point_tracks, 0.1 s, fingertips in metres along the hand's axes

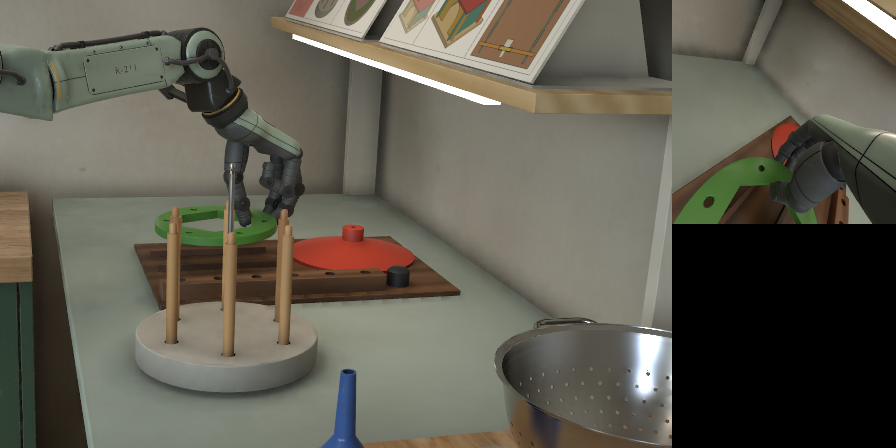R -111 -17 1478, -5 97 26, 83 -11 55, 24, tips 19 34 149, 31 77 150, 9 77 150, -13 51 68. Base. Camera 436, 5 -97 -25
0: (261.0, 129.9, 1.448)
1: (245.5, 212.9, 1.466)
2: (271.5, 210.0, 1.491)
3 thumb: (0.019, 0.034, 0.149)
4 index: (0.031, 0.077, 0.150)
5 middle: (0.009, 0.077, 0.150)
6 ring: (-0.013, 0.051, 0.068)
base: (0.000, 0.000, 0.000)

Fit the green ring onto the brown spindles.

0: (264.1, 114.4, 1.413)
1: (251.9, 199.0, 1.436)
2: (269.7, 197.4, 1.451)
3 thumb: (0.021, 0.057, 0.142)
4 index: (0.029, 0.065, 0.146)
5 middle: (0.008, 0.067, 0.146)
